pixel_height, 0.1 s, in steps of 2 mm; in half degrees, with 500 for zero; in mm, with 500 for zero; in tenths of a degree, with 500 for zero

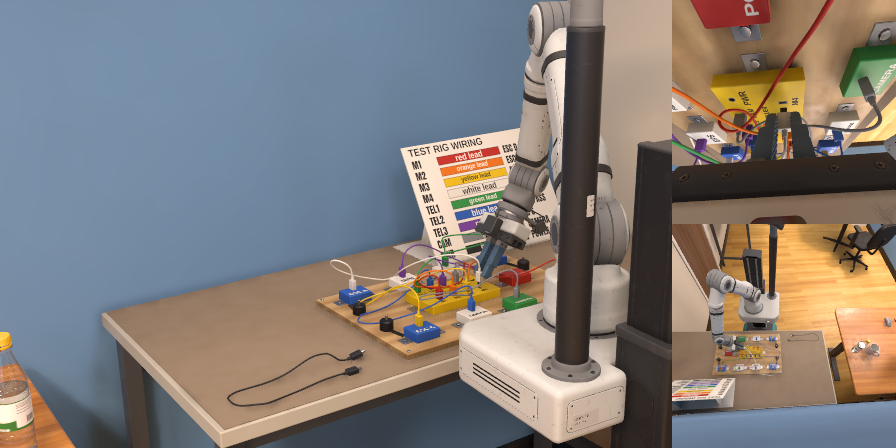R 290 686 1852, -47 83 -29, 52 0 -85, 14. Base. Camera 1576, -1 29 96, 100 3 0

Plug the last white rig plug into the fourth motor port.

R483273442500500500486 B500500500
